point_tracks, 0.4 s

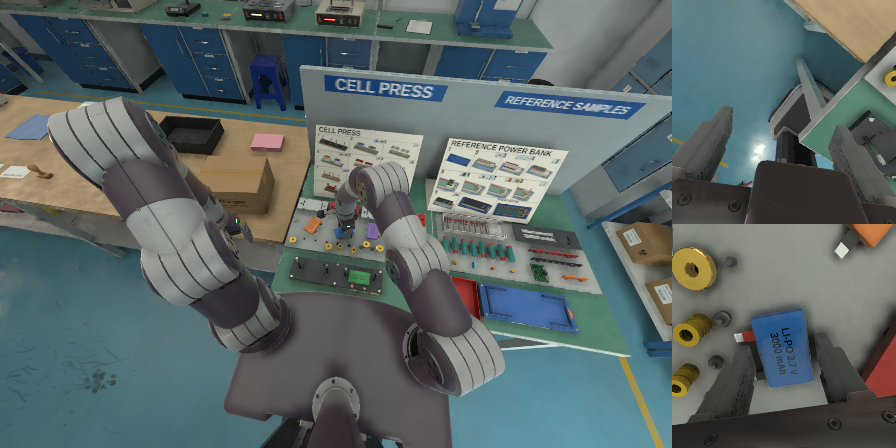R 33 25 914, 0 52 85, -30 -81 50, 57. L -329 58 722, -1 52 85, 96 -23 14, 94. Base. Camera 1637, 0 -53 -85
0: (344.0, 212.6, 0.812)
1: (346.1, 237.1, 0.895)
2: (340.1, 221.4, 0.934)
10: (216.1, 221.3, 0.619)
11: (250.8, 236.7, 0.730)
12: (214.4, 245.2, 0.713)
base: (0.000, 0.000, 0.000)

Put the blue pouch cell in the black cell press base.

0: (343.9, 213.2, 0.815)
1: (346.0, 237.5, 0.898)
2: (340.0, 221.8, 0.937)
10: (216.1, 221.3, 0.619)
11: (250.8, 236.8, 0.730)
12: (214.4, 245.2, 0.713)
